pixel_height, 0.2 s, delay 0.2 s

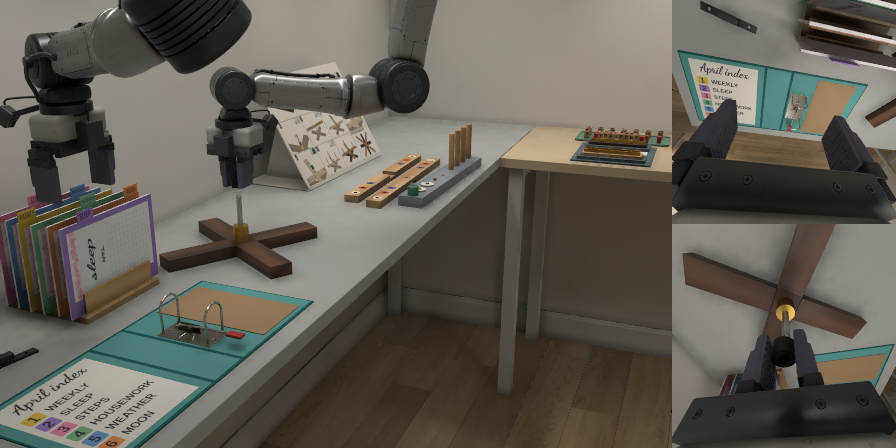R -194 374 1396, 0 100 0, 90 0 -44, 23. L -371 279 1034, 0 100 0, 44 0 90, 94. Base. Camera 518, -1 32 95, 100 2 0

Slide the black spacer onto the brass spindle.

R236184135500500500477 L076183239500500500500 B500500500
